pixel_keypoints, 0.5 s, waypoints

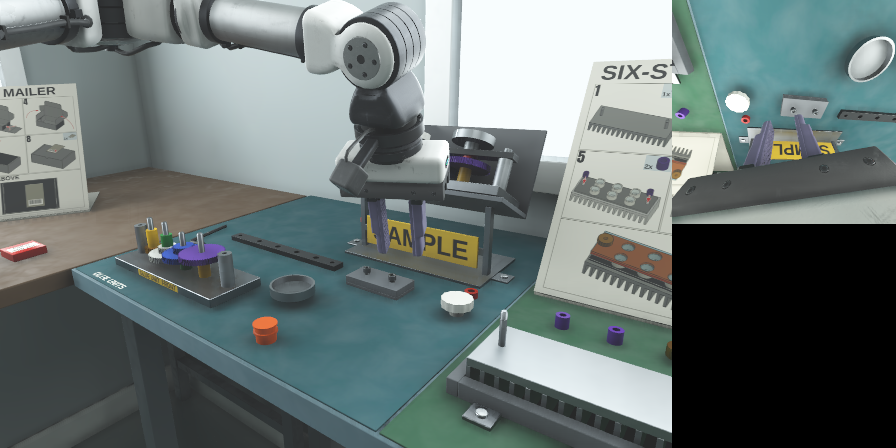R 75 21 566, 15 82 55, -93 -6 35, 30. Base. Camera 269, -4 -95 -30

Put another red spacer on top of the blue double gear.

R620411502653547492613535513 B500500500
